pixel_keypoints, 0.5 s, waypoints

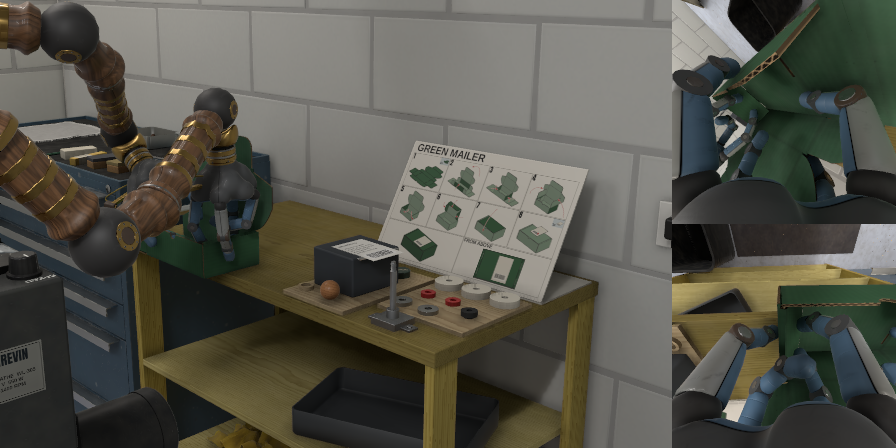R -211 46 1789, 6 93 36, 5 -36 93, 37, tips 0 -21 182, 38 -1 182, 0 36 182, 26 0 113. L -325 9 1931, 58 77 -28, -52 61 60, 74, tips 0 43 179, 94 7 180, 0 -50 179, -57 -15 181. Base. Camera 573, 0 -96 -27

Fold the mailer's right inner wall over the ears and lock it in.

R388448501393536508396529493t500524486i488501501m500487500r500500500 L321444500341527501360485499t500503499i496496503m500500500r506498499 B500500500
